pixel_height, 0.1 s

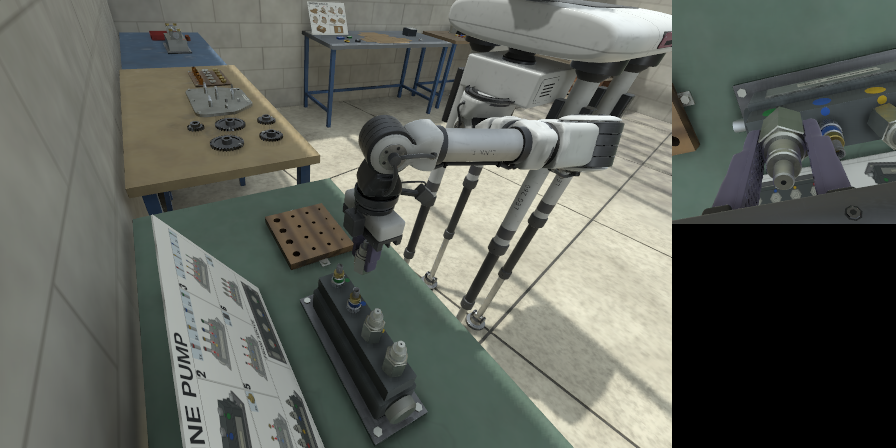R 84 413 408, 0 100 1, 47 1 -88, 32. Base. Camera 596, 5 64 77, 100 -8 0

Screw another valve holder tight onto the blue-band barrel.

R362260198499481500488
